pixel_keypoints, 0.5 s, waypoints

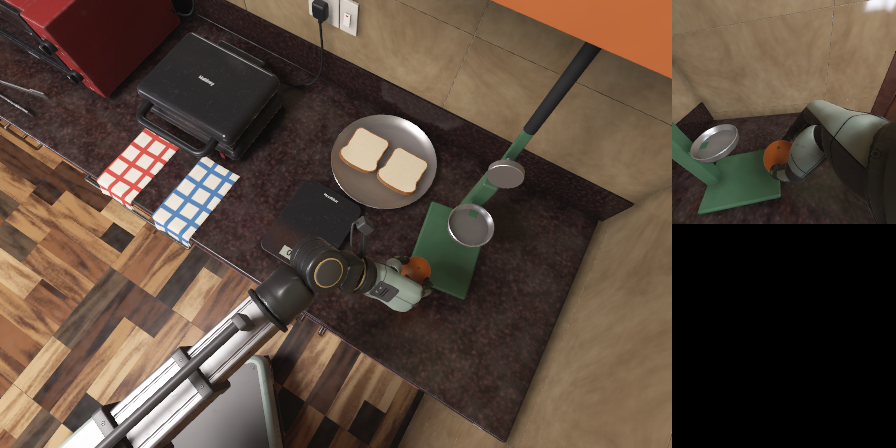R 153 91 719, 47 -17 86, 69 69 -24, 23, tips 15 19 124, 15 71 125, 6 45 63, -10 43 55. Camera 901, 0 -33 -95

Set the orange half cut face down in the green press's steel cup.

R602544447610511452622526457t501520496i503481495m500500500r500500500
